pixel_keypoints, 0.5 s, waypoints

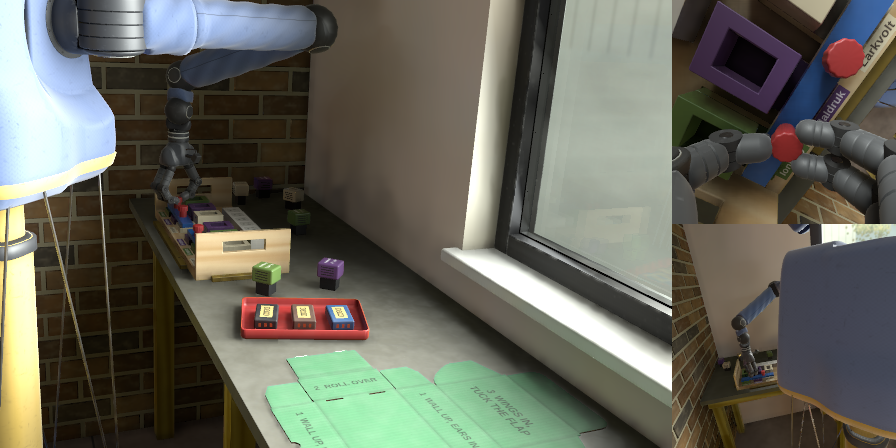R -459 -66 2201, -7 96 28, -64 17 -75, 16, tips 0 -21 158, 15 18 160, -15 17 159. Base. Camera 1518, 6 -96 -28

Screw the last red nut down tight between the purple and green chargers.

R342404499346465493339465506t500507497i500495497m500495498 B500500500
